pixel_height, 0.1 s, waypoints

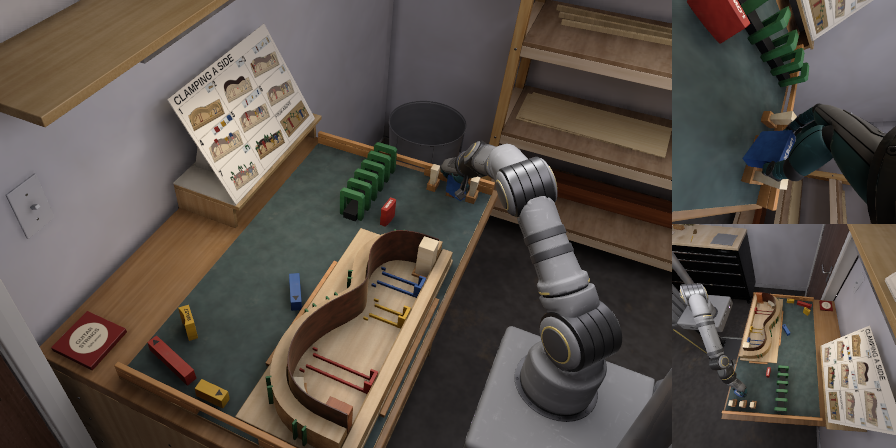R 316 1013 1205, 33 91 27, -63 0 77, 30, tips 11 11 104, 11 69 105, 5 38 53. Base. Camera 1105, 0 69 72, 100 -1 0

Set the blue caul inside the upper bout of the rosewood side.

R455173134500489500485t502527494i504473494m500499501 B499500500
